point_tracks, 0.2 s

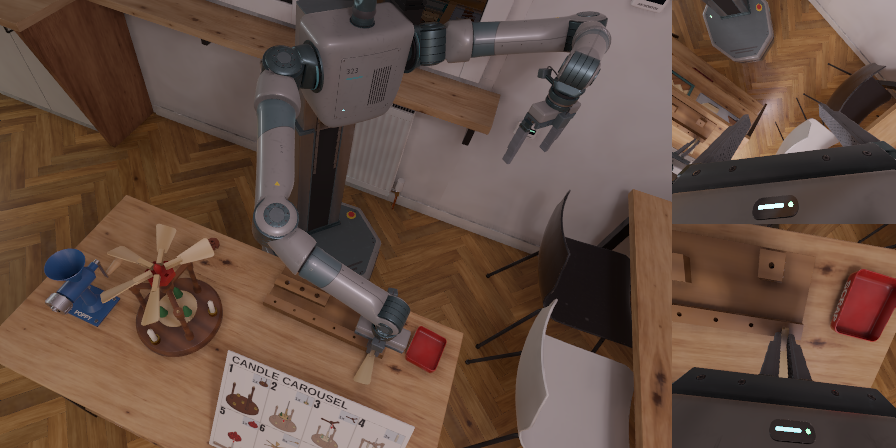R 104 348 1180, -8 55 83, 92 37 -15, 11. L 530 -200 1183, -10 59 80, 89 -30 33, 128. Base. Camera 1185, 10 -59 -80
0: (379.8, 334.2, 1.080)
1: (367.3, 346.4, 1.182)
2: (377.8, 351.0, 1.178)
10: (547.5, 117.1, 1.087)
11: (545.3, 144.7, 1.208)
12: (505.6, 157.7, 1.159)
base: (0.000, 0.000, 0.000)

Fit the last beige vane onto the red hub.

0: (380.7, 332.2, 1.070)
1: (368.7, 345.0, 1.172)
2: (377.9, 349.1, 1.167)
10: (547.6, 117.2, 1.087)
11: (545.3, 144.7, 1.208)
12: (505.6, 157.8, 1.159)
